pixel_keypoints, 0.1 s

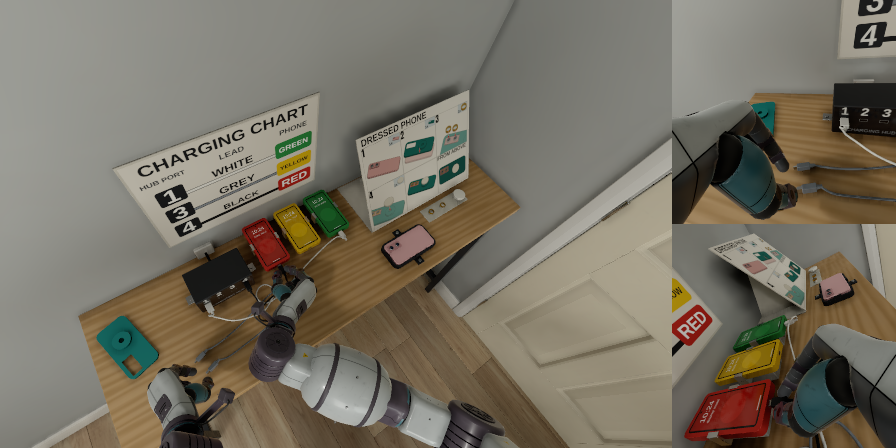R -140 131 933, -48 -39 79, 87 -30 38, 0, tips 20 46 153, 24 73 155, 9 56 78. L -303 338 767, 8 18 98, 90 42 -14, 8, tips 22 -38 153, 23 -78 155, 9 -55 93. Base. Camera 926, 9 -50 -86

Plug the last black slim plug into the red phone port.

R463605505441570505448566504t503513496i502485495m500500500 L332751502368732501355721502t500501500i500500500m500500500 B500500500
